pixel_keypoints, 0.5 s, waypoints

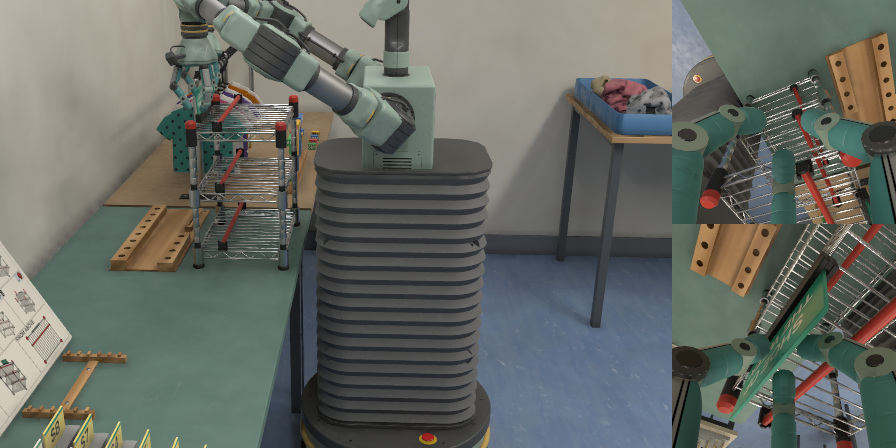R -342 -345 2127, 0 98 18, 100 1 -3, 23, tips 0 -20 147, 17 10 146, -17 10 146. L -311 -272 1852, 0 94 35, -100 2 -7, 30, tips 0 23 147, 20 -11 147, -20 -12 147. Base. Camera 850, 0 -94 -35

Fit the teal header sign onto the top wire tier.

R365229489361300499375300499t500500500i499500500m500500500 L360240499353320500372320499i500500500m500500500 B500500500
